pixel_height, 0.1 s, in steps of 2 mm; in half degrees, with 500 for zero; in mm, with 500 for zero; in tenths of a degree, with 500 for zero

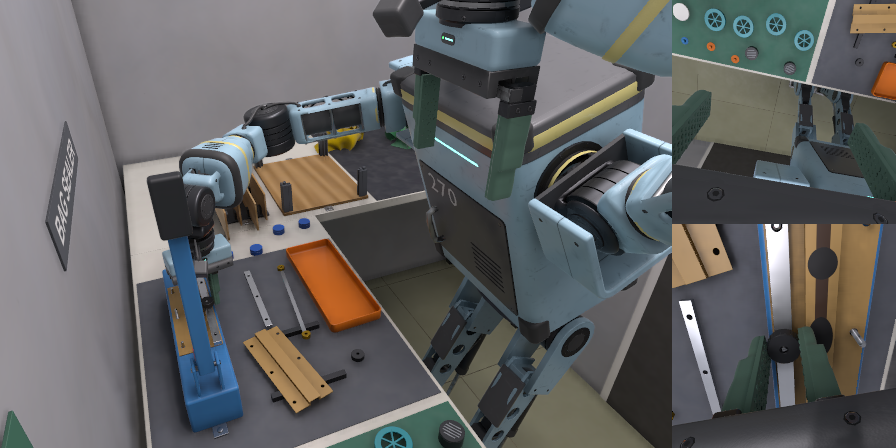R -255 606 711, 0 100 0, -84 0 -54, 24. L 111 185 416, 0 100 0, -37 0 93, 110. Base. Camera 1529, -1 53 85, 100 1 0

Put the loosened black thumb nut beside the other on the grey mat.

R205299462500496500476 L457157672 B500500500
